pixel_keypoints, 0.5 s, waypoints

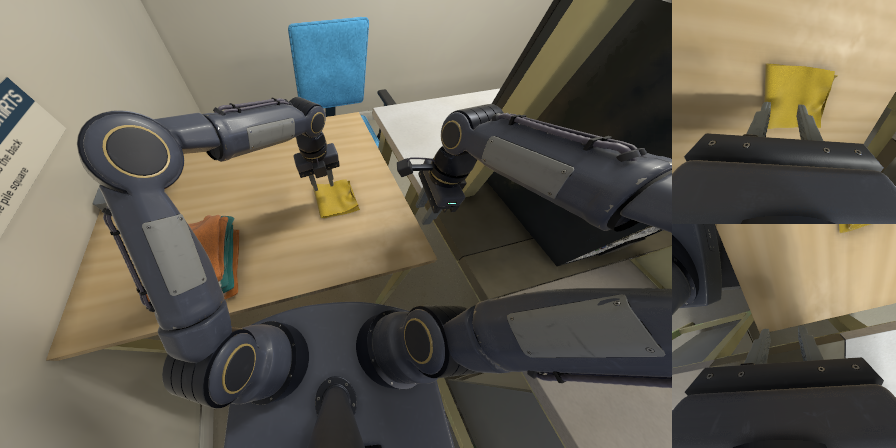R 215 -30 547, 0 53 85, -9 -84 53, 40. L -39 -122 679, 13 49 86, 96 -29 3, 38. Base. Head -5 58. Camera 585, 0 -53 -85

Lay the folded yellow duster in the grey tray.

R607428499590495500583465500 L468407505490444500470454507 B500500500
